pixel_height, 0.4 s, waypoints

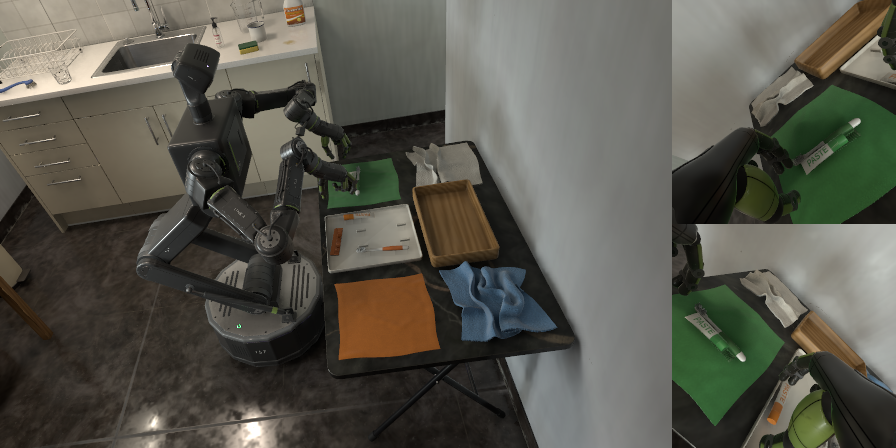R -132 933 1197, 0 100 -1, 98 0 20, 71, tips 15 3 124, 24 87 125, 6 91 125, -10 40 67, -21 39 60. L -131 942 1426, 8 100 0, -100 8 3, 27, tips 15 -26 125, 24 -68 126, 7 -68 125, -10 -41 66, -22 -39 60. Base. Camera 1029, -10 66 74, 99 15 0

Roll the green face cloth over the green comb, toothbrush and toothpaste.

R335190082500500500465t500519500i500484500m500480500r500500500l500500500 L335155077500506501500t500500500i500500500r500500500l501500500 B500500500
